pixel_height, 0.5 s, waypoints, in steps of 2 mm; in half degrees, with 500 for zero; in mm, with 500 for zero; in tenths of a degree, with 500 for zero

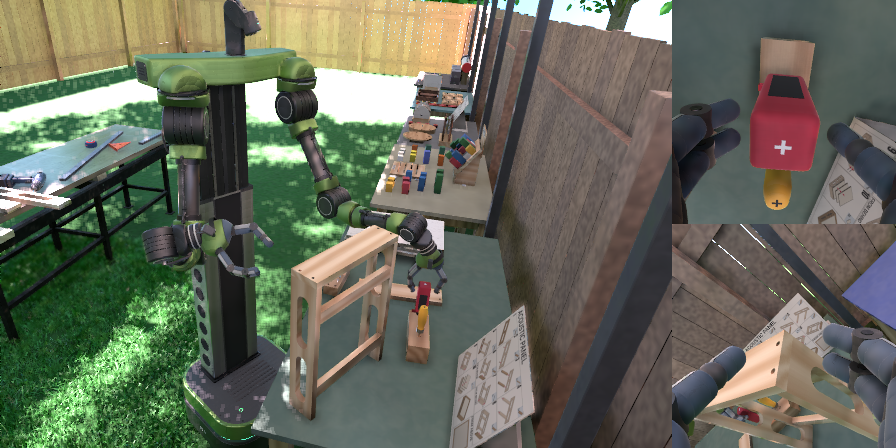R -144 553 887, 93 23 -29, -37 65 -67, 54, tips 0 -36 145, 12 35 146, -12 35 146. L 353 876 1254, 0 100 0, 99 0 -17, 62, tips 0 40 145, 12 -39 147, -12 -39 147. Base. Camera 1867, 3 46 89, 100 -6 0

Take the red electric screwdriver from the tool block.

R259255657500500500501t500500500i500500500m500500500 L421303462500500500501t500500500i500500500m500500500 B500500500
